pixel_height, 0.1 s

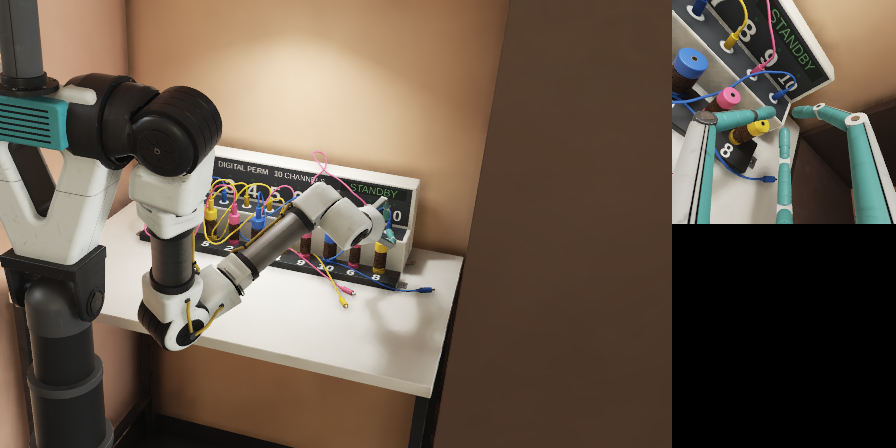R 162 712 1517, 33 39 86, 91 -36 -19, 25, tips 0 -19 199, 16 10 199, -16 10 199. Base. Camera 864, 3 43 90, 100 -8 0

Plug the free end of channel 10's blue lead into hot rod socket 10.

R384231153450481476501t500499500i501500500m499500501 B500500500
